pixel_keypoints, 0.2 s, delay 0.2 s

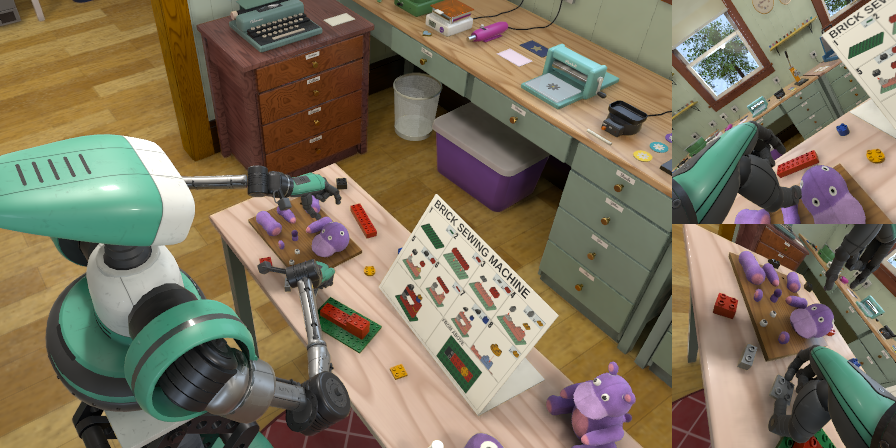R -61 180 1611, 1 72 69, 25 -67 70, 16, tips 17 25 107, 17 67 108, 7 45 63, -10 42 56, -22 42 51. L -23 -42 1659, 41 60 69, -80 60 -5, 33, tips 15 -14 125, 15 -80 125, 7 -44 74, -10 -40 66, -22 -39 60. Base. Camera 1254, -1 -72 -69

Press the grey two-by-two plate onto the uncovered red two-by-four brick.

R482555470481608475485598468t500503498i501494497m500500500r499501499l500500500 L471431500482485500499465500t500500499i500500500m500500499l500500500 B500500500
